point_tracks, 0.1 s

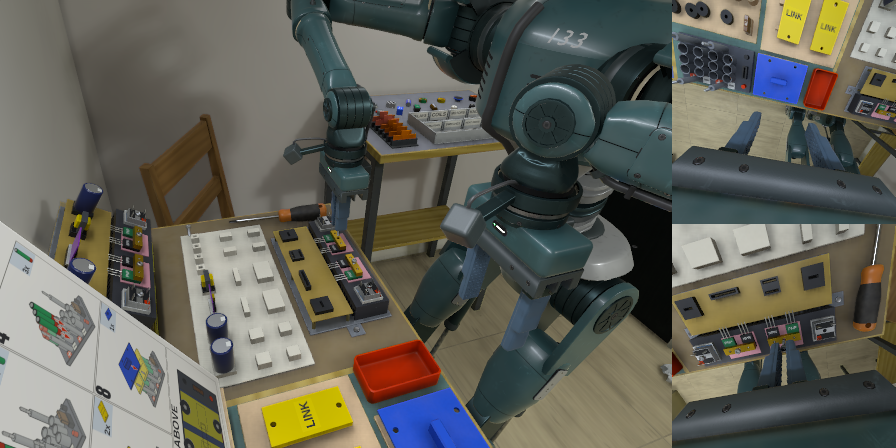R 6 -5 807, -6 83 56, -35 -54 76, 8. L 157 88 456, -6 83 56, -35 -54 76, 62. Base. Camera 534, 6 -83 -56
0: (342.9, 159.4, 0.740)
1: (341.1, 224.4, 0.797)
2: (335.5, 215.9, 0.818)
10: (525.7, 210.0, 0.389)
11: (467.0, 283.7, 0.487)
12: (517.2, 340.1, 0.424)
base: (0.000, 0.000, 0.000)

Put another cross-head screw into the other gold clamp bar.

0: (342.3, 164.4, 0.745)
1: (340.6, 228.4, 0.802)
2: (335.3, 220.2, 0.823)
10: (525.3, 210.2, 0.389)
11: (466.9, 283.9, 0.487)
12: (517.1, 340.2, 0.425)
